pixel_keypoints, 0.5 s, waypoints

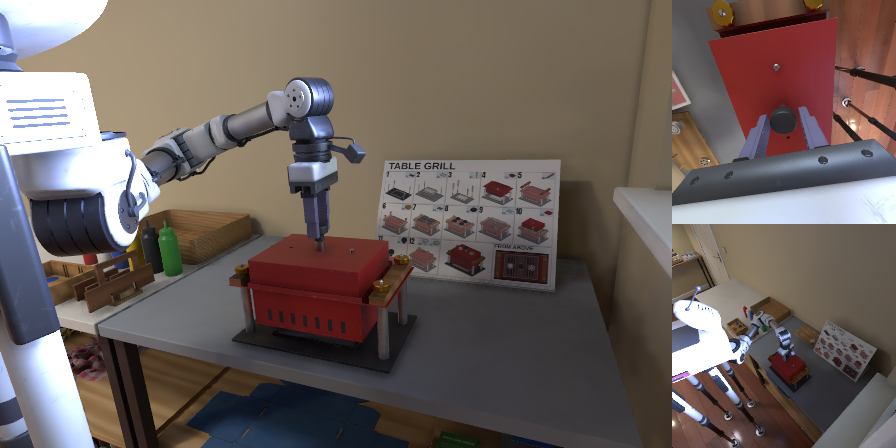R -31 6 756, 6 96 27, -33 27 -90, 41. Base. Camera 423, -6 -96 -28

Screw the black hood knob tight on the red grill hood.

R477404501474499498490509503 B500500500
